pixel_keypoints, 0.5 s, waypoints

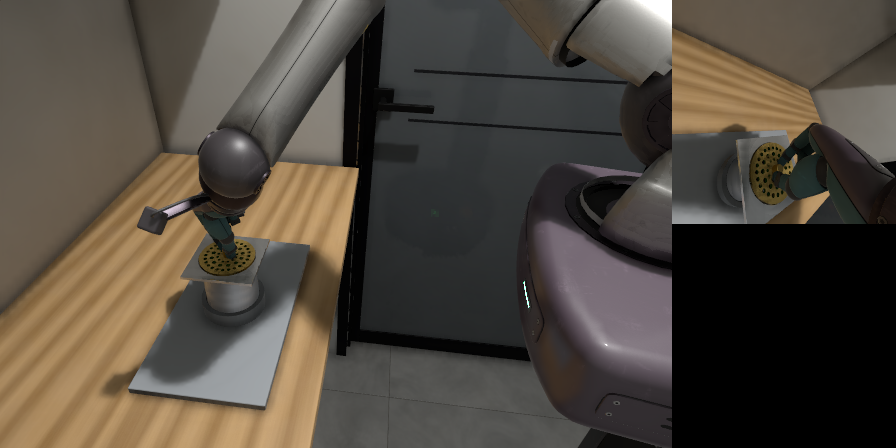R -172 36 681, 10 73 68, -63 -48 61, 2, tips 15 34 124, 16 57 125, 6 46 63, -10 42 56, -22 42 51. Camera 568, 2 -81 -59

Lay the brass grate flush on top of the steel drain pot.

R366445502394542500386529504t500497500i500503500m500500500r500499500l500500500
